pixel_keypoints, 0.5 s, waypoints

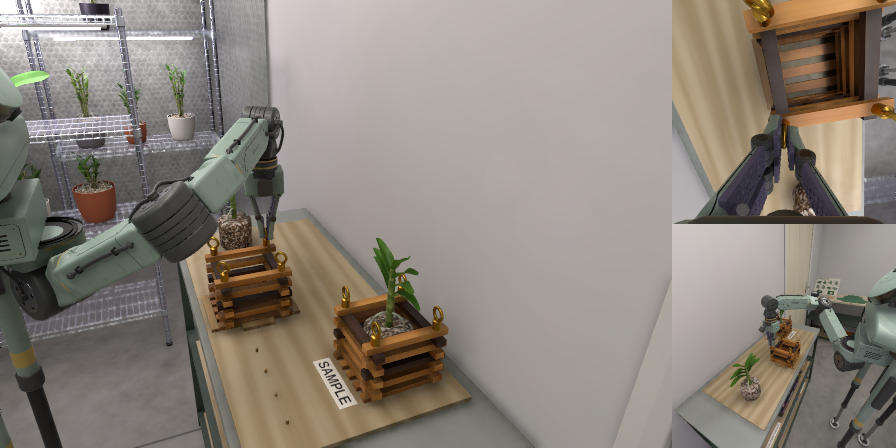R -161 13 1103, -2 91 41, -98 7 -20, 5. Base. Camera 1454, 2 -91 -41

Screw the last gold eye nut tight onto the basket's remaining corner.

R427433500441505506417510493 B500500500
